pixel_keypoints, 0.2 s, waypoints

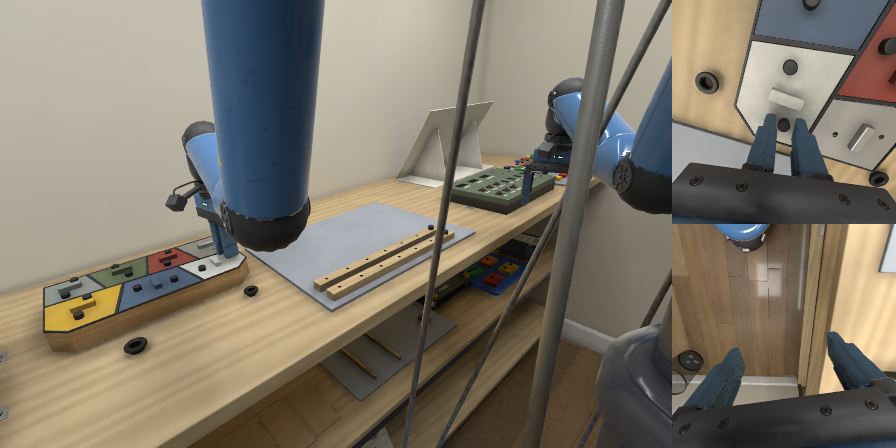R 488 -49 769, 6 92 38, -78 -19 60, 94. L -229 53 715, 6 92 38, -75 -20 63, 21. Base. Camera 364, -6 -92 -38

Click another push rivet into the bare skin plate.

R723387500 L383446496388524499401532492 B500500500
